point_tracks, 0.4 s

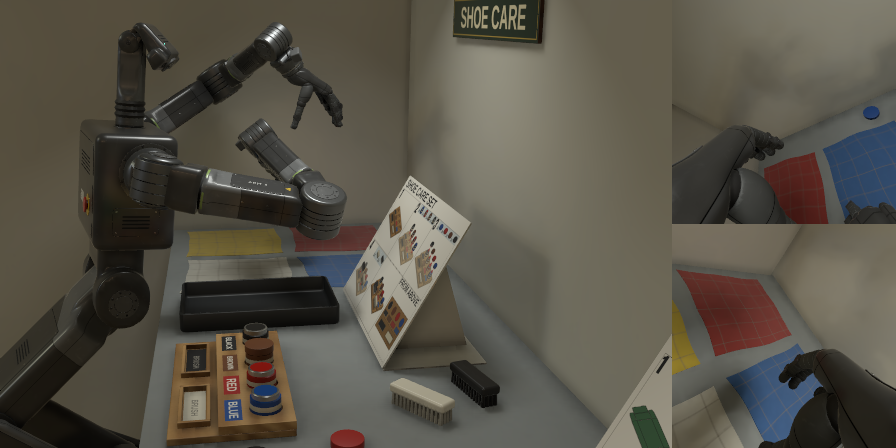R -105 -27 1913, 0 97 25, 78 -16 61, 68, tips 15 5 124, 23 88 125, 6 88 125, -10 40 66, -21 39 59. L -47 -247 1915, 0 97 25, -91 10 -40, 96, tips 15 12 123, 21 -106 124, 4 -106 125, -13 -107 122, -28 -104 102. Base. Camera 602, 0 -97 -25
0: (291.5, 163.5, 1.883)
1: (277.2, 214.6, 1.886)
2: (306.5, 209.2, 1.940)
3: (0.015, 0.005, 0.124)
4: (0.023, 0.088, 0.125)
5: (0.006, 0.088, 0.125)
6: (-0.010, 0.040, 0.066)
7: (-0.021, 0.039, 0.059)
10: (315.7, 72.5, 1.885)
11: (293.8, 123.4, 1.892)
12: (337.4, 121.1, 1.938)
13: (0.015, 0.012, 0.123)
14: (0.021, -0.106, 0.124)
15: (0.004, -0.106, 0.125)
16: (-0.013, -0.107, 0.122)
17: (-0.028, -0.104, 0.102)
base: (0.000, 0.000, 0.000)

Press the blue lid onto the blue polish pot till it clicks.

0: (291.7, 163.6, 1.882)
1: (277.4, 214.7, 1.886)
2: (306.8, 209.3, 1.940)
5: (0.006, 0.089, 0.125)
10: (316.0, 72.6, 1.884)
11: (294.0, 123.5, 1.892)
12: (337.7, 121.2, 1.938)
base: (0.009, 0.018, -0.007)
